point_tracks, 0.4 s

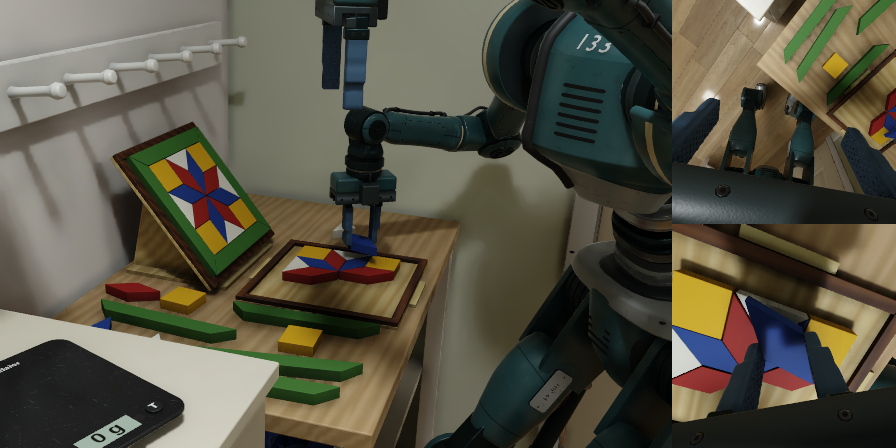R 44 24 1390, -4 93 36, 96 -7 28, 37. L 6 -154 858, -4 94 34, -20 -35 92, 110. Base. Camera 567, 4 -94 -35
0: (362.8, 173.3, 1.347)
1: (344.3, 237.0, 1.382)
2: (373.9, 234.8, 1.398)
10: (345.2, -24.5, 0.817)
11: (329.2, 77.2, 0.918)
12: (352.9, 98.2, 0.799)
base: (0.000, 0.000, 0.000)

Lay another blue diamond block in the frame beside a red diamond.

0: (365.2, 193.8, 1.266)
1: (347.6, 262.4, 1.296)
2: (374.8, 257.6, 1.320)
10: (345.0, -24.1, 0.817)
11: (329.1, 77.5, 0.918)
12: (352.8, 98.6, 0.799)
